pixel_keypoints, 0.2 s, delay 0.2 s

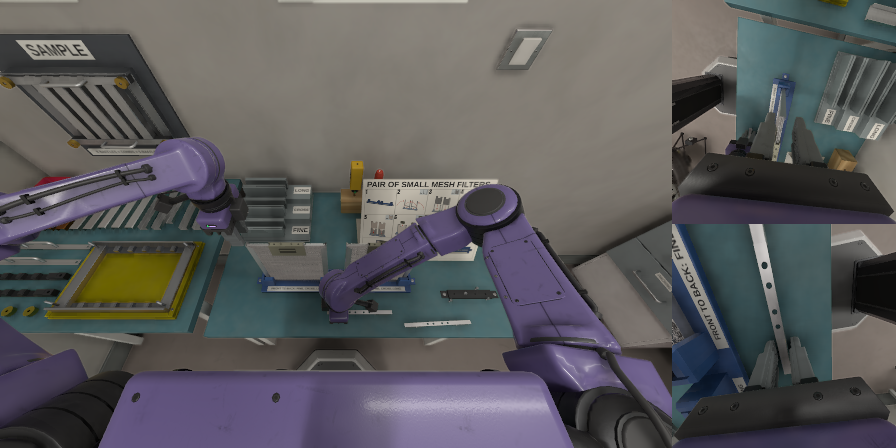R 7 272 690, 0 57 82, 0 82 -57, 21. L -227 26 524, 0 58 82, 0 -82 58, 26. Base. Head 0 55. Camera 1455, 0 -57 -82

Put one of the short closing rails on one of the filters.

R502613500501625492501635509 L380465500 B500500500 E500500
